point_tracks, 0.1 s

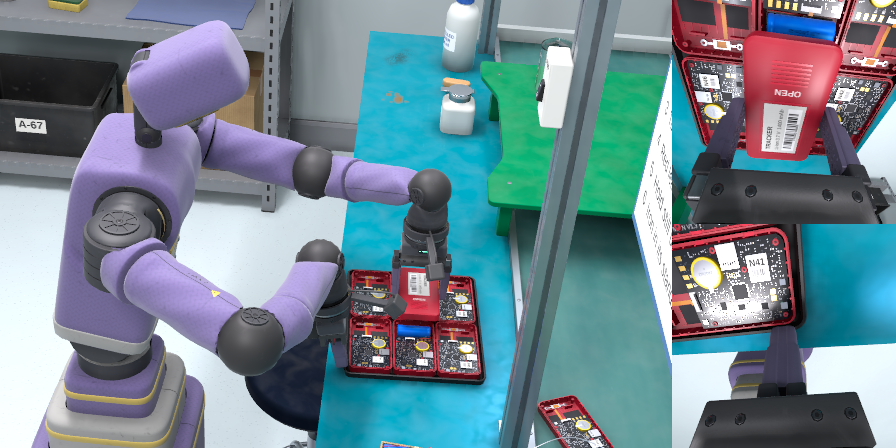R 7 198 1658, 16 81 56, -4 57 -82, 0. L 130 102 1753, -5 86 52, -100 -7 1, 63. Camera 1878, 5 -82 -57
0: (326.2, 293.4, 1.592)
1: (340.1, 352.1, 1.667)
2: (339.7, 361.1, 1.650)
10: (425.4, 222.5, 1.691)
11: (391.6, 286.3, 1.753)
12: (444.5, 290.0, 1.752)

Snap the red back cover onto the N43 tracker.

0: (326.2, 296.1, 1.594)
1: (339.4, 354.6, 1.669)
2: (339.0, 363.7, 1.652)
10: (423.9, 238.2, 1.659)
11: (392.8, 303.0, 1.721)
12: (440.3, 306.2, 1.720)
